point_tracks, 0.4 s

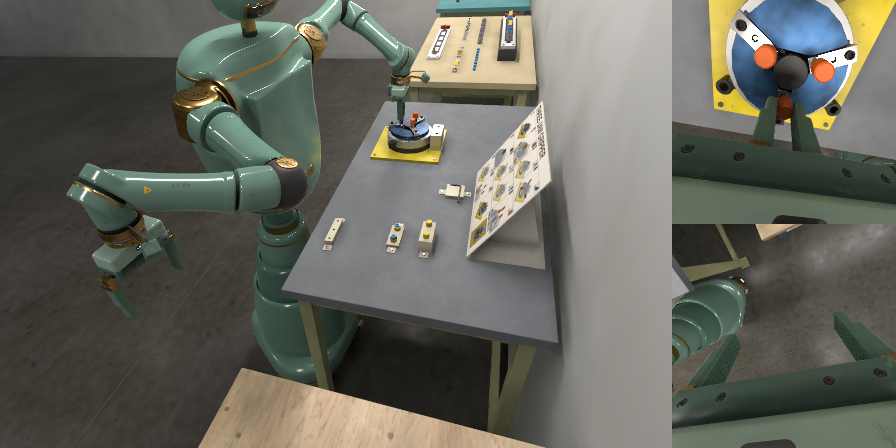R -330 113 756, 10 77 63, -44 60 -67, 110. L 241 -403 1537, 10 77 63, -32 62 -71, 18. Base. Camera 805, -10 -77 -63
0: (126.2, 235.4, 0.681)
1: (178.1, 261.3, 0.800)
2: (125.8, 311.5, 0.713)
10: (400.1, 82.1, 1.462)
11: (399.0, 116.3, 1.524)
12: (401.1, 111.8, 1.551)
base: (0.000, 0.000, 0.000)

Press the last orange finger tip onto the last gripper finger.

0: (126.2, 235.4, 0.681)
1: (178.2, 261.3, 0.800)
2: (125.9, 311.5, 0.713)
10: (400.5, 84.4, 1.467)
11: (399.9, 117.3, 1.535)
12: (401.0, 114.9, 1.549)
